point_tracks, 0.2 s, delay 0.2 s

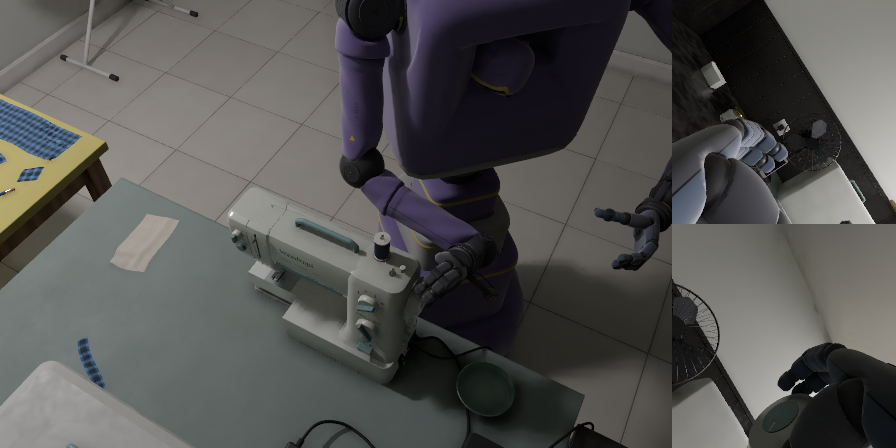R 152 130 1072, -76 61 -24, -5 -41 -91, 63, tips 18 4 106, 26 83 107, 7 83 107. L 486 22 1096, -98 1 -19, -11 -82 55, 83, tips 17 11 104, 26 -92 107, 7 -92 107. Camera 1897, -4 -63 -78
0: (471.8, 255.2, 1.101)
1: (420.9, 305.5, 1.110)
2: (425.0, 291.0, 1.034)
3: (0.018, 0.004, 0.106)
4: (0.026, 0.083, 0.107)
5: (0.007, 0.083, 0.107)
10: (670.6, 234.7, 1.118)
11: (600.3, 212.0, 1.124)
12: (621.3, 260.6, 1.067)
13: (0.017, 0.011, 0.104)
14: (0.026, -0.092, 0.107)
15: (0.007, -0.092, 0.107)

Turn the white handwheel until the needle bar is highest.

0: (469.4, 266.2, 1.128)
1: (418.5, 309.2, 1.099)
2: (426.9, 287.9, 1.046)
3: (0.017, 0.017, 0.106)
4: (0.026, 0.072, 0.107)
5: (0.007, 0.077, 0.107)
10: (670.5, 234.6, 1.118)
11: (600.3, 211.9, 1.125)
12: (621.2, 260.5, 1.068)
